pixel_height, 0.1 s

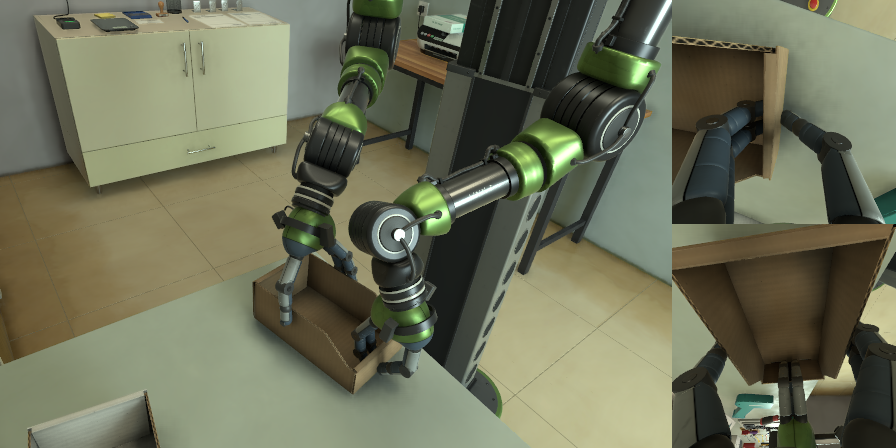R 16 521 567, 18 97 -16, 68 -1 74, 123, tips 0 -68 145, 12 71 146, -12 72 146. L 119 572 476, -11 99 10, 75 15 -65, 5, tips 0 3 144, 12 -19 145, -12 -19 145. Base. Camera 592, 5 56 83, 100 -9 0

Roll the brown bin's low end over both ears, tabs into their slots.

R318295071500500500485t500507502i500494502m500494502 L381363024514500517495t500493497i500501499m500500499 B500500500
